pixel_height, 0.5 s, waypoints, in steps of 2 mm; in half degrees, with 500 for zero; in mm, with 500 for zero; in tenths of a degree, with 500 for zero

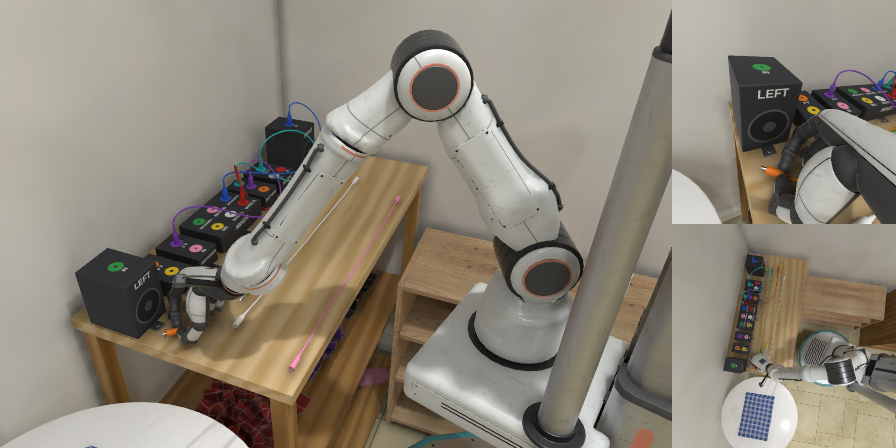R -304 782 796, -38 91 -18, -45 -1 89, 0, tips 26 52 154, 30 77 156, 9 63 89, -14 60 80, -31 59 72. Base. Camera 1620, 0 55 84, 100 -1 0

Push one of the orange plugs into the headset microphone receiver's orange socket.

R179332419500500500501t502520489i501481488m500500500r500502498l501500500 B500500500
